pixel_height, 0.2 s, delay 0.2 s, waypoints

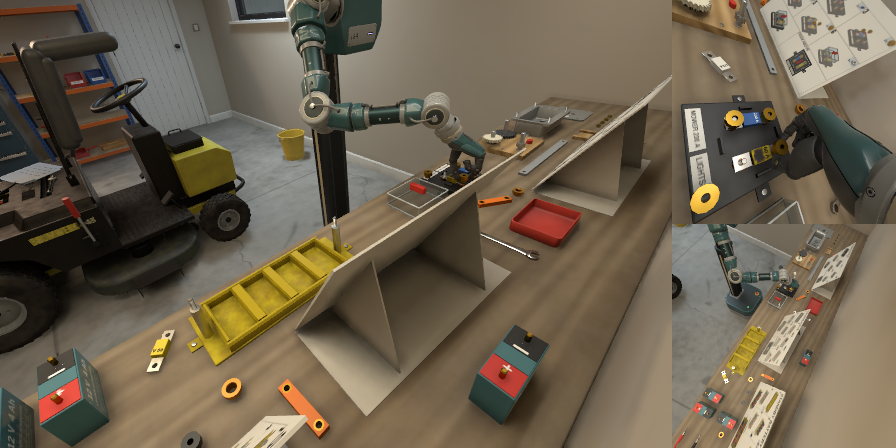R 340 436 811, 0 100 0, 100 0 -6, 13, tips 15 27 124, 15 68 125, 6 43 74, -10 40 66, -22 39 60. Base. Camera 488, -5 58 81, 100 8 0

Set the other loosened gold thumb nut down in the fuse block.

R463174053500500500487t502515496i502485496m500500497r500500497l501500497 B500500500
